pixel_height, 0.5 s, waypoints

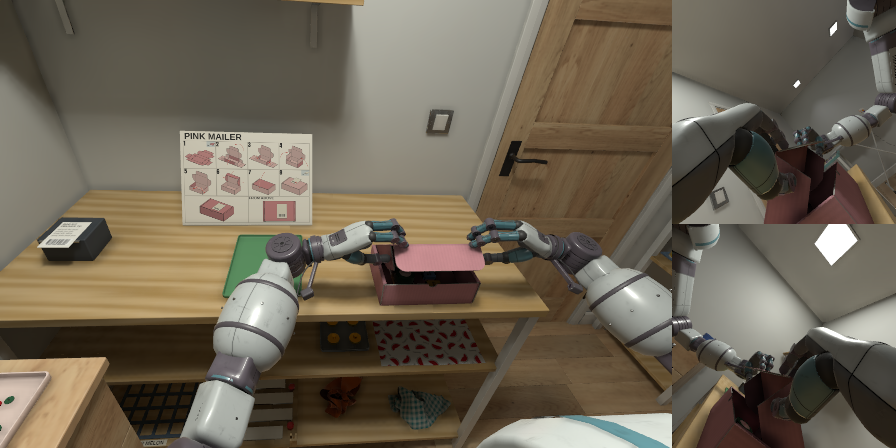R 379 495 644, -90 43 13, -44 -89 -13, 44, tips 21 25 153, 30 90 154, 5 90 154. L 163 497 629, 86 42 28, -45 89 7, 42, tips 21 -27 153, 30 -92 155, 6 -89 154. Base. Camera 649, 3 56 83, 100 -6 0

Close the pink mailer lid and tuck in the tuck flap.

R476260130523499502499t500501499i500500500 L391261125522500502498t501500500i500502500m500500500 B500500500
